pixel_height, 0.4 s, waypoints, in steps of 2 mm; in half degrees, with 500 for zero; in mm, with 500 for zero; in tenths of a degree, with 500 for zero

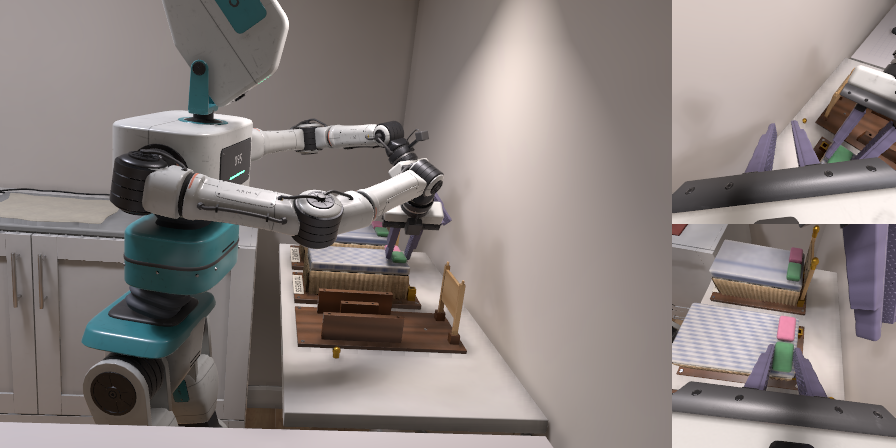R 193 444 1383, -5 83 56, 99 0 10, 35. L 296 369 1438, 55 71 -44, -62 0 -78, 28. Base. Camera 1473, 3 27 96, 100 -10 0

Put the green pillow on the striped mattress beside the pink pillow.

R398253512500500500514 L441219552 B500500500
